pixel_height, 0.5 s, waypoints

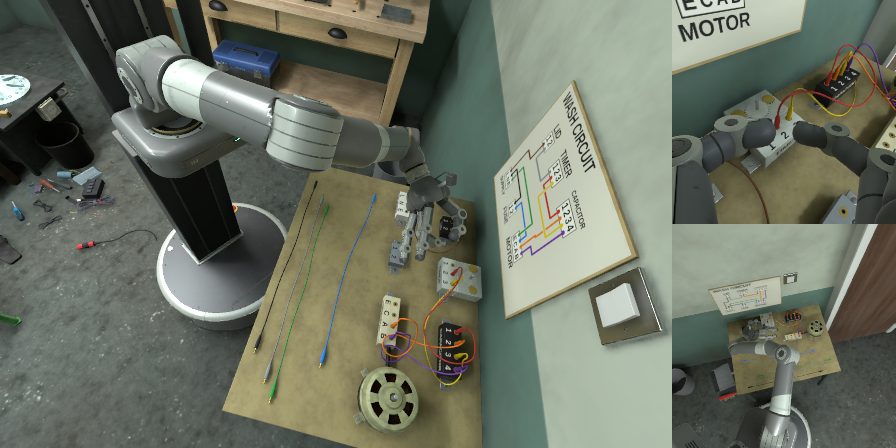R 356 639 376, 46 37 -81, -86 -6 -51, 14, tips 0 -20 158, 30 122 160, 0 18 160, -30 124 157. Base. Camera 760, 9 84 54, 99 -11 0

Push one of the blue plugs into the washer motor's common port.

R421203141533521515499t500500500i500504497m500501500r500500500 B500500500
